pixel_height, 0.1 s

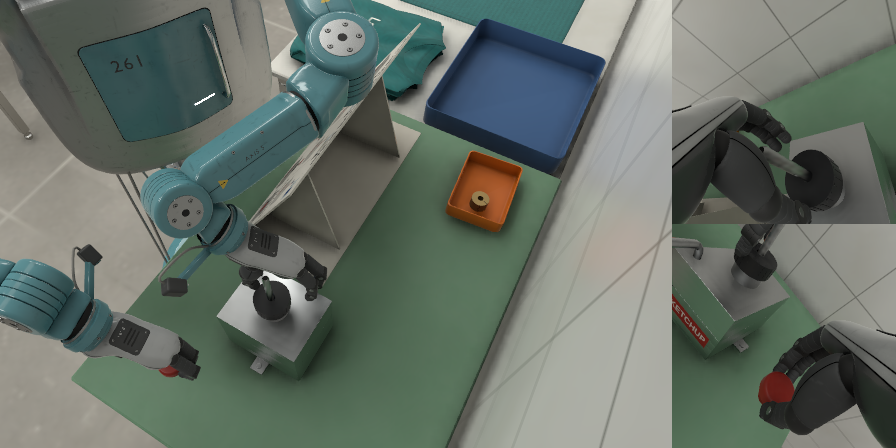R -244 727 211, 0 100 0, 95 0 -30, 31, tips 15 25 124, 23 71 125, 6 71 125. L -81 679 302, 1 100 -3, -100 1 2, 66, tips 7 -4 123, 24 -86 125, 7 -86 126. Base. Camera 840, 0 85 52, 100 1 0

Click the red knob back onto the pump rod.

R169361112500500500485t503534487i498481494m500483493 L281291159501501500496t513496501i500500500m500501500 B500500500
